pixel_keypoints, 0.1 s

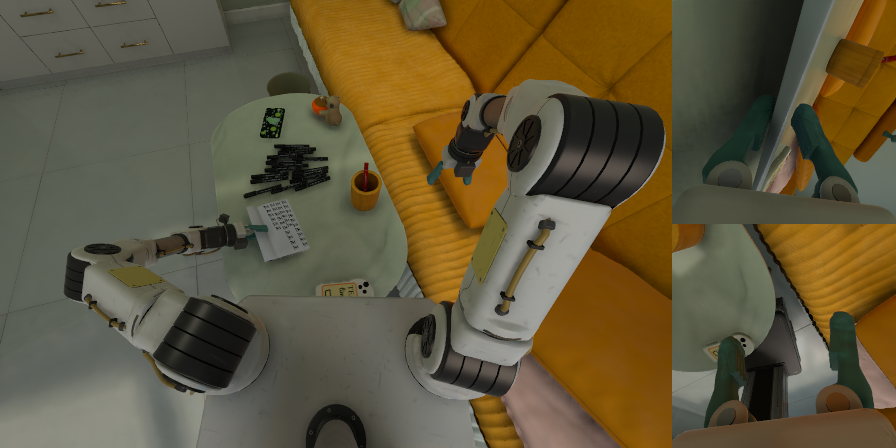R 273 -109 710, 0 49 87, 100 1 -1, 72. L -235 24 941, 80 -9 59, 43 -60 -68, 14. Camera 1313, 0 -49 -87

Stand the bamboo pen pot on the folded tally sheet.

R631377500592431500630432500 L388511486428500487423516501
